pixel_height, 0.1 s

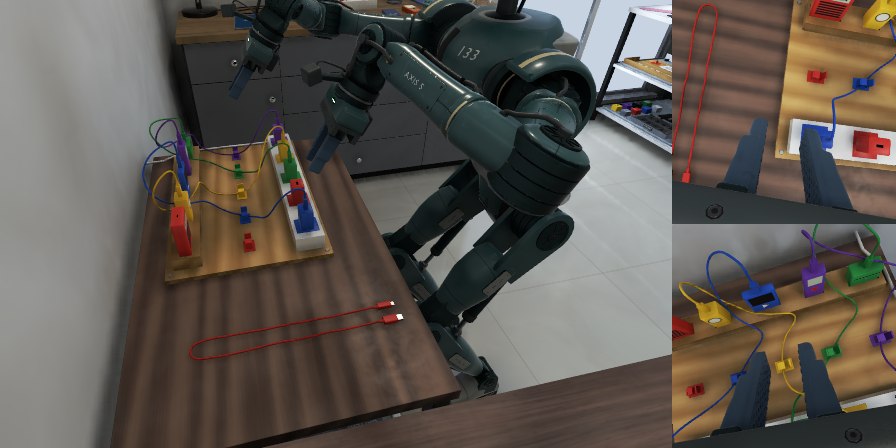R -218 360 926, -56 82 -11, -17 1 98, 24. L -35 379 659, -49 87 -8, -17 0 99, 28. Base. Camera 614, 0 62 79, 100 0 0

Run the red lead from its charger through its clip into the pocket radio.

R234089254500500500500 L314159235 B500502503
